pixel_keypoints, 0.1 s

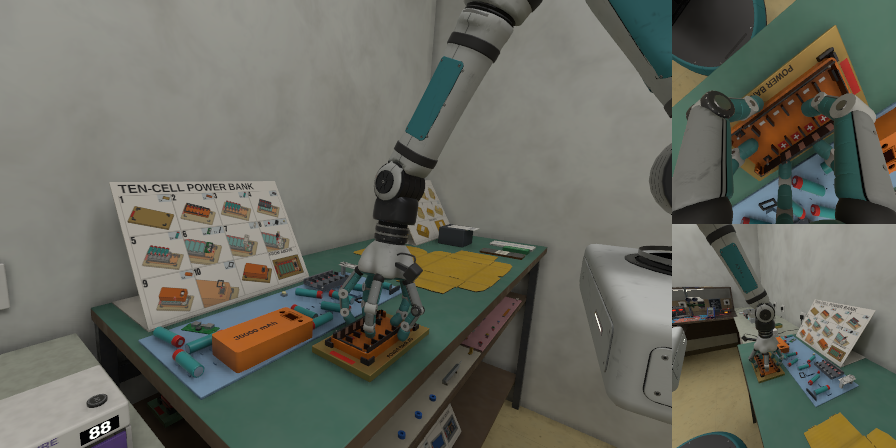R 75 179 600, -14 99 7, -76 -16 62, 81, tips 0 -51 147, 43 -14 145, 28 38 146, -27 40 146, -39 -14 143. Base. Camera 305, 3 -99 -16

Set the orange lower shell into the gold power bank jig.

R550543496567655493517625499t500500500i501500500m501501500r499501500l498499500 B500500500
